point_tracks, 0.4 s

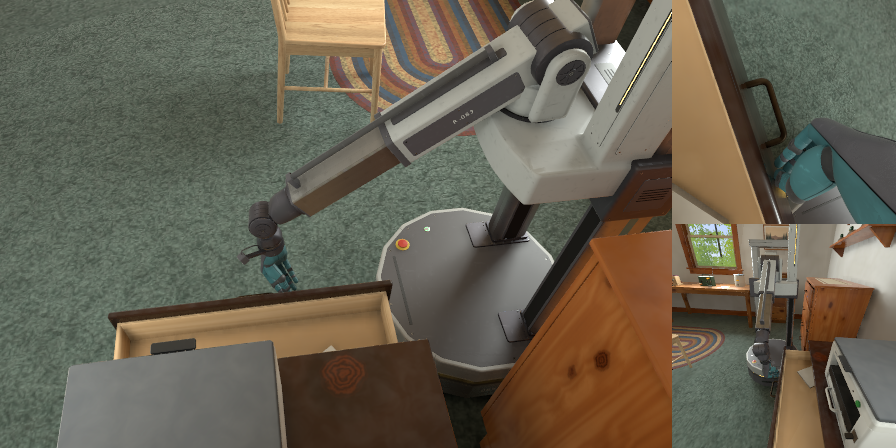R -128 178 1399, 50 85 15, -42 9 91, 0, tips 14 42 121, 21 57 122, 4 56 123, -13 57 120, -27 59 108. Camera 1769, 2 -60 -80
0: (260.9, 252.8, 1.381)
1: (286.6, 292.3, 1.390)
2: (284.0, 292.0, 1.408)
3: (0.014, 0.042, 0.121)
4: (0.021, 0.057, 0.122)
5: (0.004, 0.056, 0.123)
6: (-0.013, 0.057, 0.120)
7: (-0.027, 0.059, 0.108)

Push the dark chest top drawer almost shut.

0: (263.0, 279.2, 1.335)
1: (290.1, 320.1, 1.339)
2: (286.2, 319.2, 1.365)
3: (0.017, 0.033, 0.123)
4: (0.021, 0.057, 0.121)
5: (0.004, 0.056, 0.122)
6: (-0.013, 0.056, 0.120)
7: (-0.028, 0.059, 0.108)
